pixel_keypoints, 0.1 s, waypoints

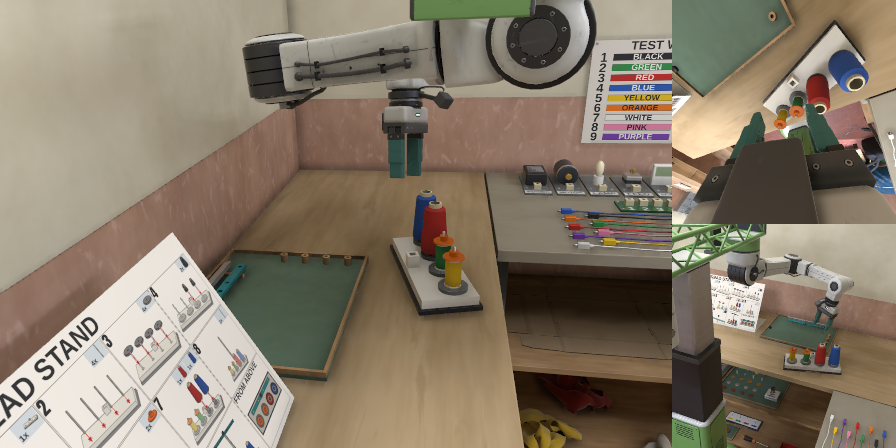R 137 -104 1093, 2 99 16, 57 -14 81, 60. Base. Camera 548, -4 -92 -38

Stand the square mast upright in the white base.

R526350504508439495537444484 B500500500
